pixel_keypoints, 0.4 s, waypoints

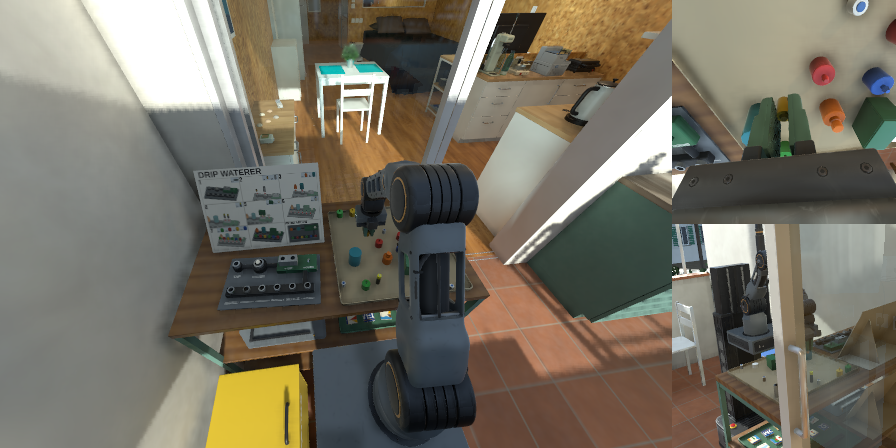R 114 23 795, 1 68 74, 100 -6 4, 12. Base. Head -7 47. Camera 693, 0 -68 -73

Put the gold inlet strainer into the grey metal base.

R485480462484517466490517466 B500500500
